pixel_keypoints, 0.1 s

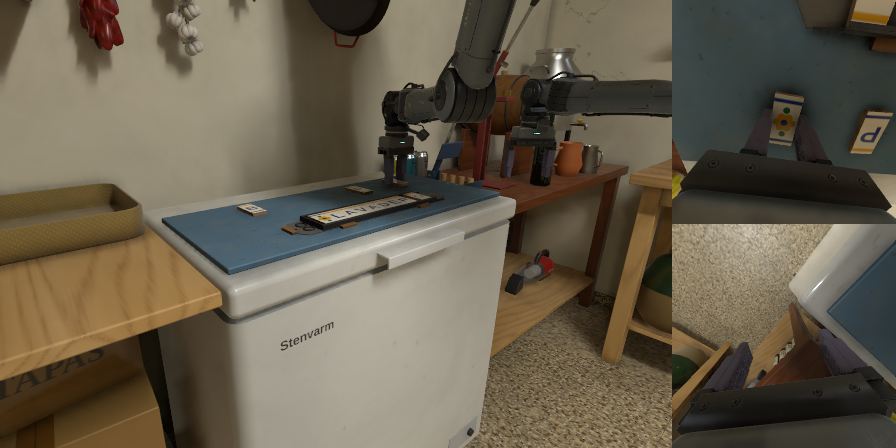R 527 -143 1092, 0 95 31, -100 -1 2, 94. L 170 -131 1150, 0 95 31, -83 18 -53, 34. Base. Camera 271, 0 -95 -31

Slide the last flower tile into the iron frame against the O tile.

R695355500 L563361486555426488566424485 B500500500
